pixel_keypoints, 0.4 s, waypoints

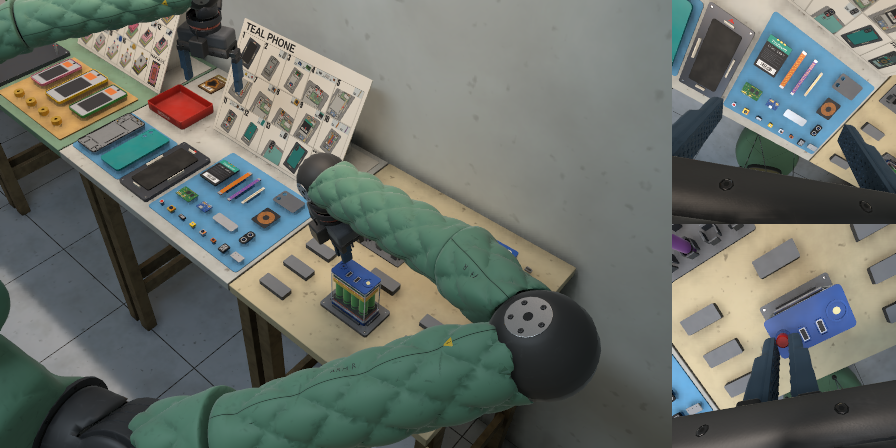R 14 54 1257, 17 62 77, 54 59 -60, 11. L -262 -309 1416, 0 71 71, 93 26 -26, 110. Camera 1882, 0 -70 -71

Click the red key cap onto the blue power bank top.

R493489507501542505508554508 L371207500405293500352274500
